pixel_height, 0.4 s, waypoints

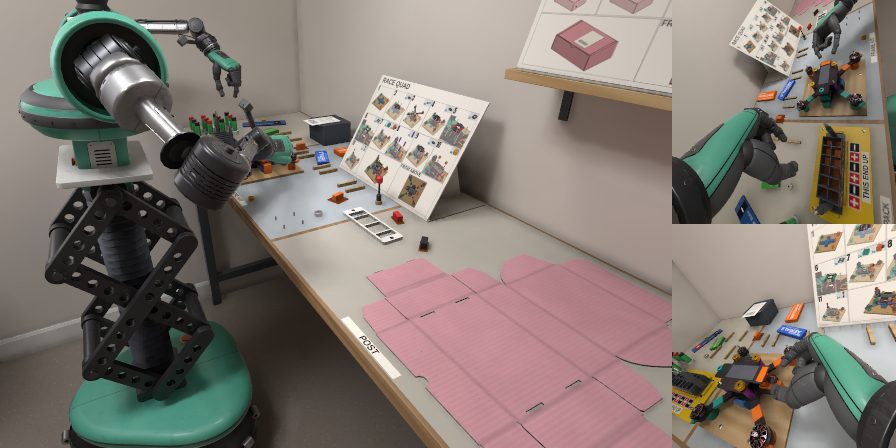R -191 412 1215, -41 54 74, 87 -1 49, 18, tips 15 24 124, 15 70 125, 6 43 74, -10 40 66, -21 39 60. L -361 309 1521, 1 100 0, -92 1 39, 21, tips 15 -22 125, 16 -72 125, 6 -44 75, -10 -40 66, -21 -39 60. Base. Camera 494, 0 47 88, 100 1 0

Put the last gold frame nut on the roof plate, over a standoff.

R269151083500500500510t500490502i501511502m500501513r500500500l500500500 L228092185500500500501t500500500i500501500m500500501r500500500l500500500 B500500500
